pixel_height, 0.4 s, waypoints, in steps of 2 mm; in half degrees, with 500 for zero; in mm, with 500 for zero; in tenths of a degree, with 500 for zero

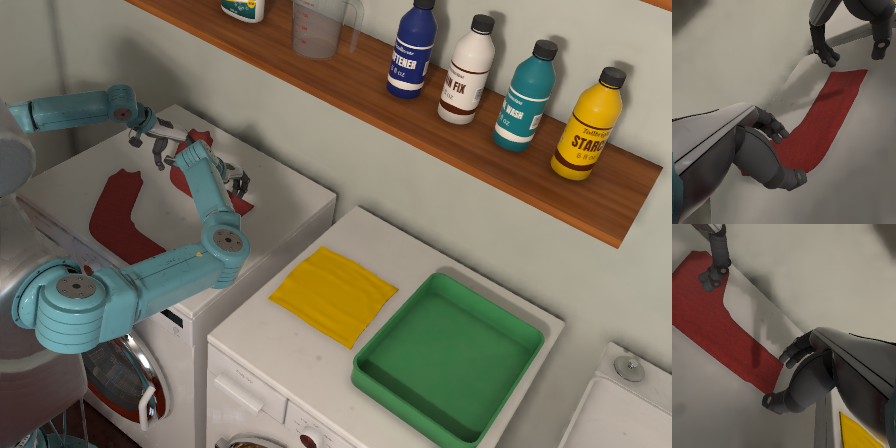R -119 1070 1228, 4 100 4, 59 -6 81, 54, tips 15 12 124, 21 81 125, 4 82 126. L -265 1070 1349, 5 100 3, -87 6 -50, 56, tips 15 -11 124, 21 -82 125, 4 -83 125. Base. Camera 1982, 9 67 74, 99 -14 0

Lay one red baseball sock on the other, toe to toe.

R226213431500498500501t500500500i500500500m500499499 L175176431500499500499t500500500i500501500 B500500500
